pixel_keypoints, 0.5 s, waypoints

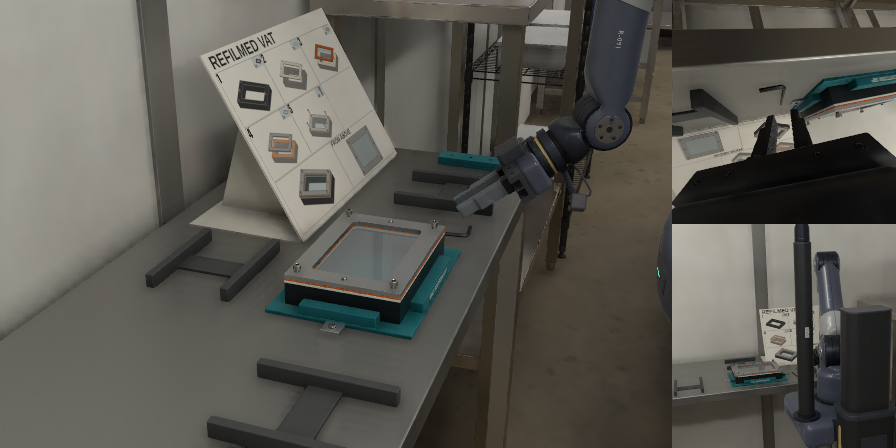R 190 -29 1236, -82 52 24, 0 42 -91, 22. Base. Camera 1382, -1 -91 -40

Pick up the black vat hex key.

R673438511602494508605509512 B500500500
